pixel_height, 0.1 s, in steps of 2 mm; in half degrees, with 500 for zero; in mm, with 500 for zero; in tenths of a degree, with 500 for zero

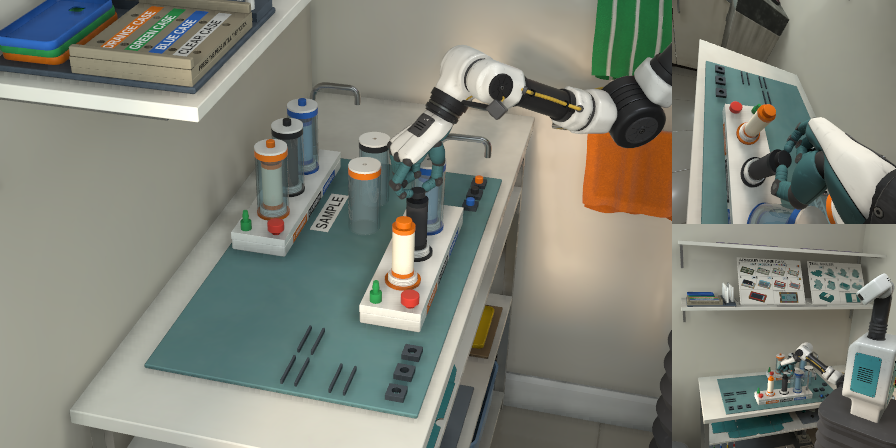R 126 914 1622, -1 100 -1, -84 -1 -55, 11, tips 17 29 106, 18 65 108, 7 45 63, -10 42 57, -22 41 51. Base. Camera 1889, 0 51 86, 100 1 0

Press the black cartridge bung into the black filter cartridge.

R416199483500500499489t505532479i506471478m500499501r500501500l500500501 B500500500
